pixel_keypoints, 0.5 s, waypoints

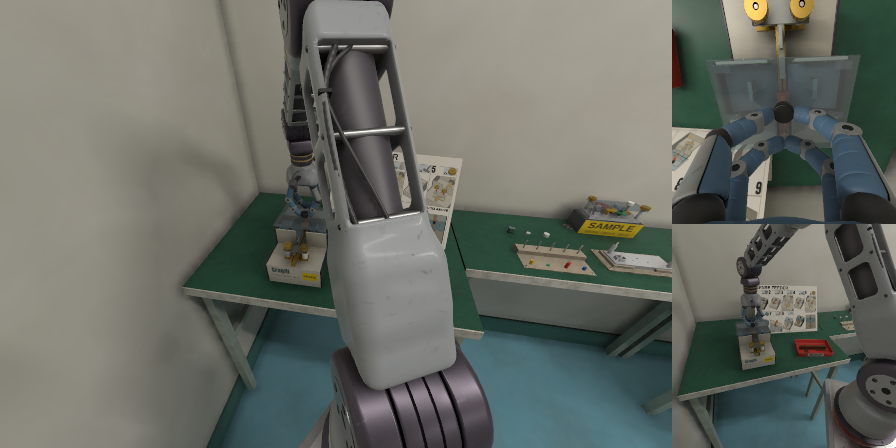R -91 -48 784, 1 80 60, -98 -10 15, 18, tips 18 -17 147, 18 17 146, -18 7 143, -18 -7 143. Base. Head -50 37. Camera 1388, 0 -80 -60

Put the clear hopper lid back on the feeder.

R467426506474479507467477504t500509497i500488496m500498499r500503499 B500500500
